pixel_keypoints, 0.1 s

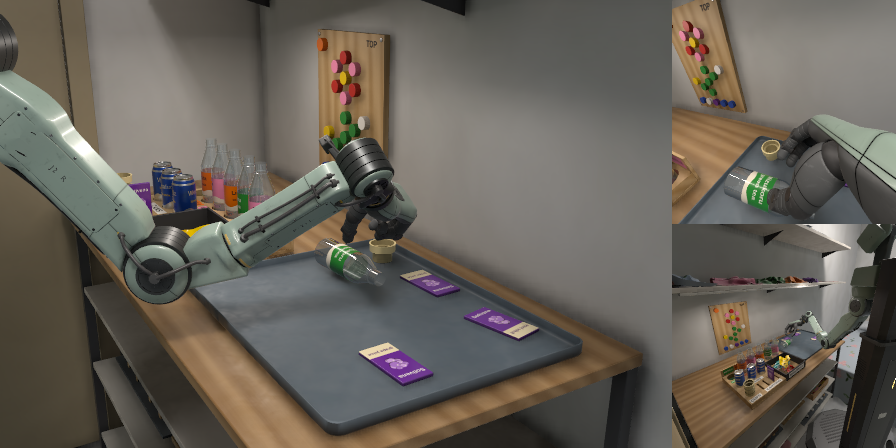R 51 14 1313, -36 59 72, 81 -19 56, 45, tips 19 24 148, 30 89 149, 8 89 150, -13 48 80. Base. Camera 523, 0 -95 -31

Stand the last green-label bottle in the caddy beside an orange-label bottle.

R568483476524541483551531480t500500500i500500500m500500500r500500499 B500500500
